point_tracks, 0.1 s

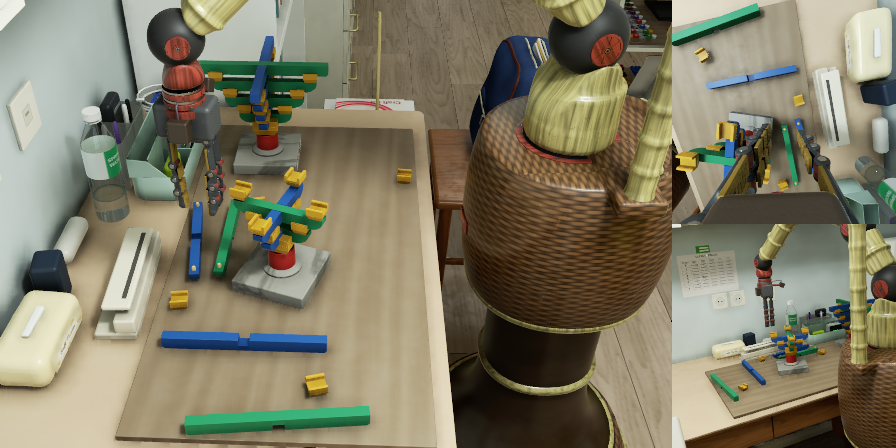R -226 -45 1252, 1 80 60, -98 -11 16, 41. Camera 955, 0 -79 -61
0: (188.9, 132.3, 1.180)
1: (215.8, 197.5, 1.247)
2: (180.3, 193.8, 1.257)

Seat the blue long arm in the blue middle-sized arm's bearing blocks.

0: (176.0, 134.9, 1.220)
1: (202.9, 196.7, 1.291)
2: (167.5, 194.9, 1.295)
